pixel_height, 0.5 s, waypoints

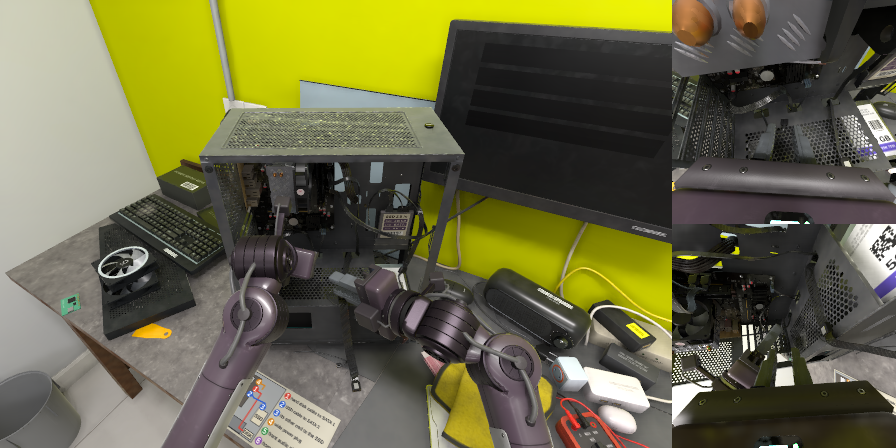R 6 448 399, -69 29 66, 28 95 -13, 20. L -82 462 483, 10 68 73, 97 9 -22, 24. Base. Head 0 38. Camera 680, 0 61 79, 100 0 0

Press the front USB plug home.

R338284232499499500500 L296256218494489483500 B500500500
